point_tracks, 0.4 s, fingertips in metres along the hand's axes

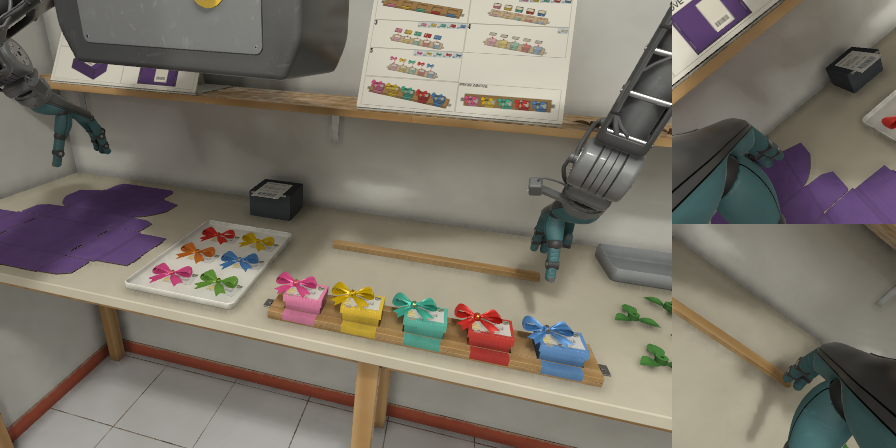R 374 64 751, -5 92 39, 27 -36 89, 96, tips 15 -12 123, 24 106 124, 6 106 125, -10 41 66. L -557 -152 919, -4 91 42, -39 38 -84, 96, tips 15 12 123, 21 -106 124, 4 -106 125, -13 -107 122. Base. Camera 476, 5 -91 -41
0: (561.6, 195.3, 0.704)
1: (549.8, 273.8, 0.699)
2: (538.8, 245.3, 0.802)
3 thumb: (0.015, -0.012, 0.123)
4 index: (0.024, 0.106, 0.124)
5 middle: (0.006, 0.106, 0.125)
6 ring: (-0.010, 0.041, 0.066)
10: (68.6, 97.2, 0.869)
11: (56.2, 160.3, 0.871)
12: (103.8, 147.8, 0.968)
13 thumb: (0.015, 0.012, 0.123)
14 index: (0.021, -0.106, 0.124)
15 middle: (0.004, -0.106, 0.125)
16 ring: (-0.013, -0.107, 0.122)
base: (0.000, 0.000, 0.000)

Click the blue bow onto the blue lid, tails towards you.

done
